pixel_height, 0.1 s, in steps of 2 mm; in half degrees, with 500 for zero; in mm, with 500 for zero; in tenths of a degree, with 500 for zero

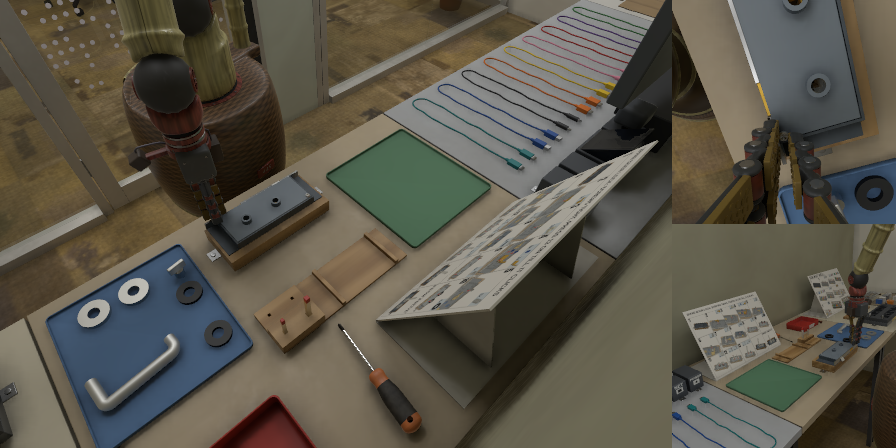R -244 590 512, 0 100 -1, 45 -1 -89, 8. Base. Camera 1479, -1 77 63, 100 1 0

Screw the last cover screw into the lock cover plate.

R214211443501561499493 B500500500
